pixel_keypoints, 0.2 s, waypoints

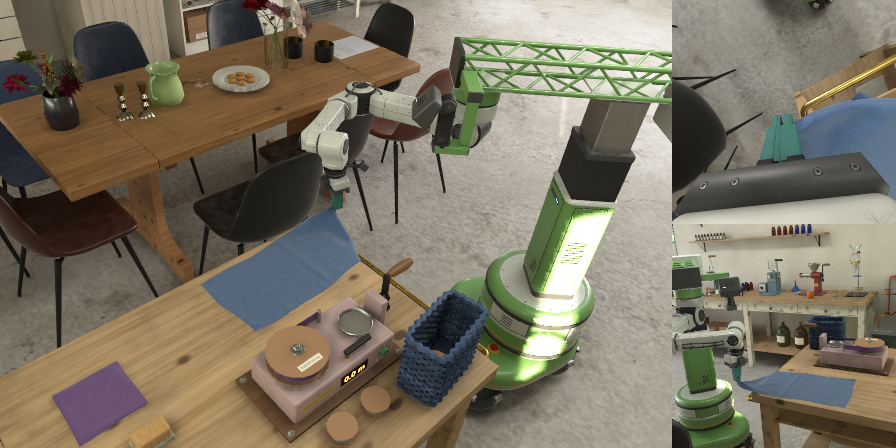R 5 -62 1773, 4 73 68, 38 62 -69, 2. Camera 1966, 5 -78 -63

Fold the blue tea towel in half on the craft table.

R500419488499461489502470485
